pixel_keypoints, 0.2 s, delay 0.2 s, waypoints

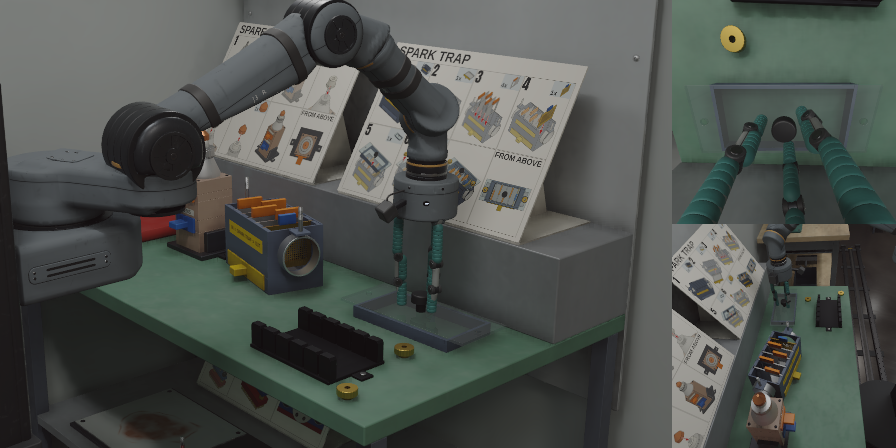R 136 116 1628, -1 96 28, -100 -3 6, 46. Camera 625, 1 -96 -29

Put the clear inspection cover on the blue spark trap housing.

R587500500592607501575607499
